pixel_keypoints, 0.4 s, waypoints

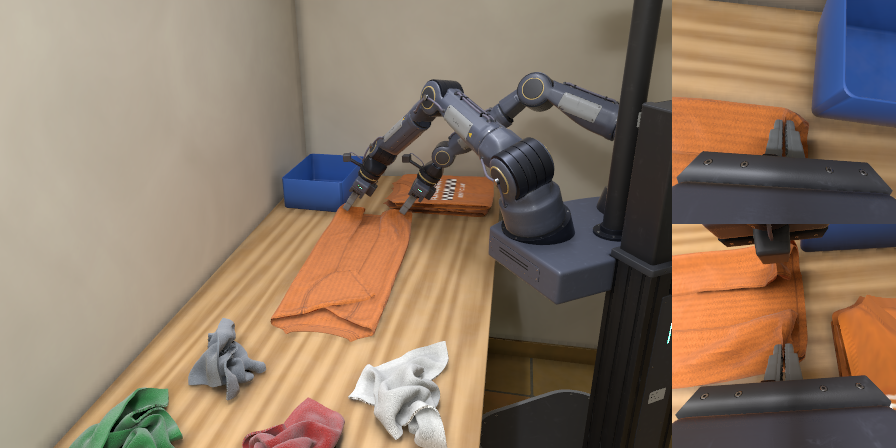R 216 -46 1900, -48 72 50, 27 -42 87, 4. L 38 -59 1950, -48 72 50, 28 -41 87, 4. Base. Camera 809, -5 -91 -41

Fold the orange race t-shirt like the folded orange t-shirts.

R588423493566469491567464495 L529418493512458496509463491 B500500500
